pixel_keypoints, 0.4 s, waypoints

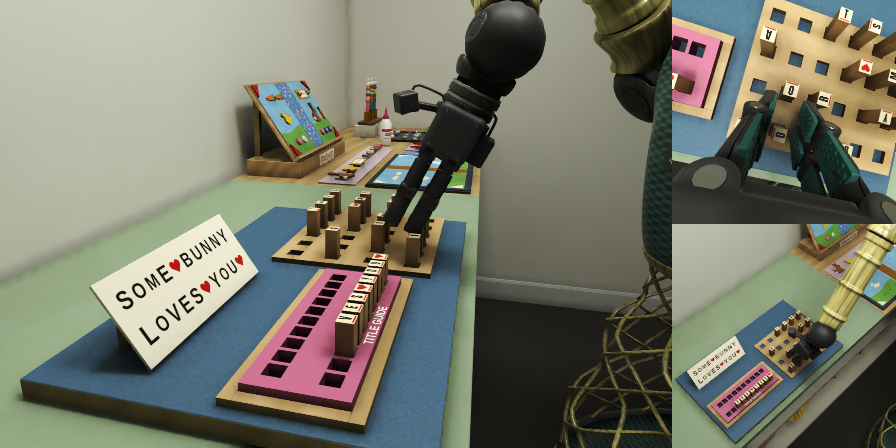R 95 -16 670, -42 83 38, 27 -28 92, 26. Camera 1036, 1 -95 -30

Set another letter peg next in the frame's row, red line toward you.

R617365504
